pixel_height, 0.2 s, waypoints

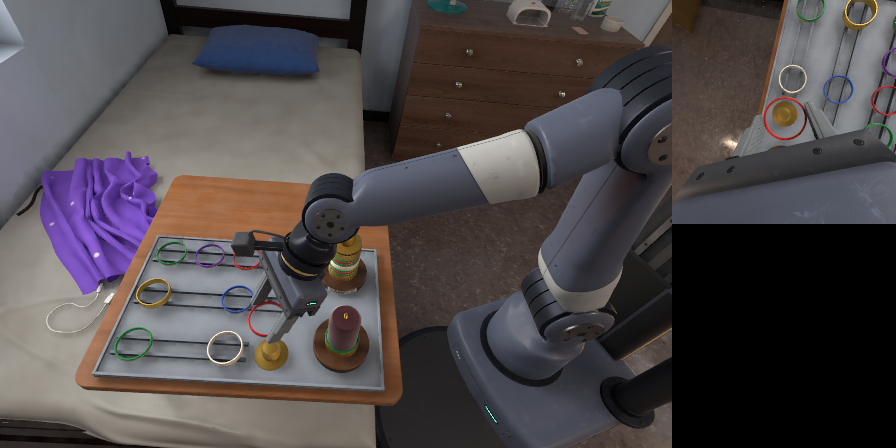R -71 518 277, -40 90 -19, -46 -2 89, 59. Base. Camera 644, 5 74 68, 100 -7 0

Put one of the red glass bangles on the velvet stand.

R297310139500500499494 B500500500
